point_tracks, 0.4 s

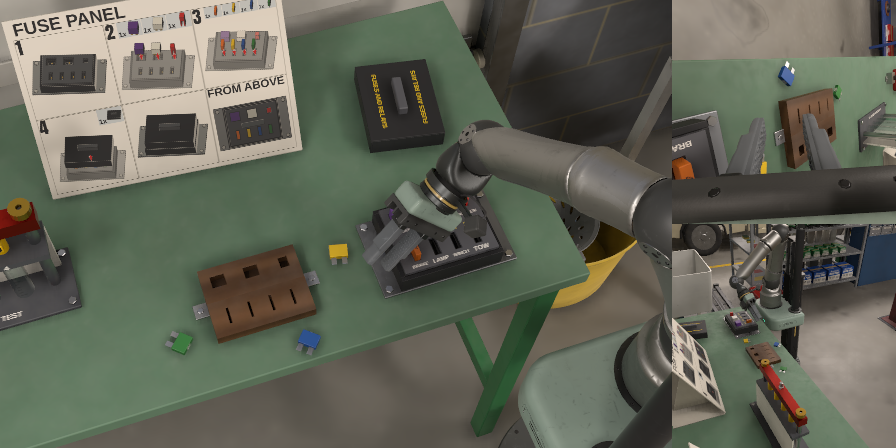R 66 50 1414, -64 71 30, -62 -25 -74, 34. Camera 2161, 2 -52 -86
0: (434.4, 199.0, 1.378)
1: (390.3, 261.2, 1.434)
2: (368.8, 253.1, 1.394)

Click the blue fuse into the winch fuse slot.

0: (397.9, 209.7, 1.371)
1: (355.7, 269.2, 1.433)
2: (353.3, 282.6, 1.383)
